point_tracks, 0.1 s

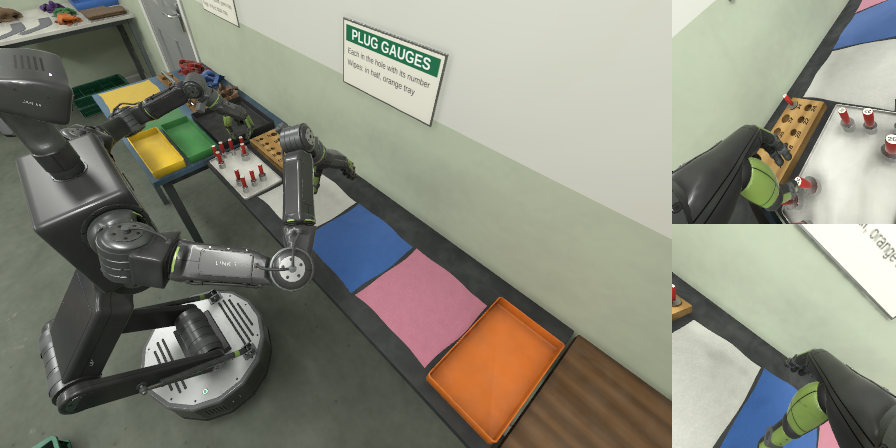R -15 -124 925, 1 66 75, 77 -49 41, 96, tips 15 -12 123, 21 106 124, 4 106 125, -13 107 122, -28 104 102. L -357 -334 1196, 2 65 76, -98 15 -10, 27, tips 15 -26 124, 24 -68 125, 6 -68 125, -10 -40 66, -22 -39 60. Base. Camera 794, -1 -66 -75
0: (328.7, 146.0, 0.835)
1: (314.0, 189.4, 0.901)
2: (344.8, 172.1, 0.949)
3: (0.015, -0.012, 0.123)
4: (0.021, 0.106, 0.124)
5: (0.004, 0.106, 0.125)
6: (-0.013, 0.107, 0.122)
7: (-0.028, 0.104, 0.102)
10: (231.8, 104.8, 1.105)
11: (234.0, 135.3, 1.193)
12: (246.7, 133.8, 1.198)
13: (0.015, -0.026, 0.124)
14: (0.024, -0.068, 0.125)
15: (0.006, -0.068, 0.125)
16: (-0.010, -0.040, 0.066)
17: (-0.022, -0.039, 0.060)
base: (0.000, 0.000, 0.000)

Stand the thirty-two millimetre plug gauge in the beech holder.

0: (328.7, 146.0, 0.835)
1: (314.1, 189.4, 0.901)
2: (344.9, 172.1, 0.949)
10: (230.3, 107.7, 1.114)
11: (232.5, 137.7, 1.203)
12: (245.0, 136.2, 1.208)
17: (-0.021, -0.039, 0.059)
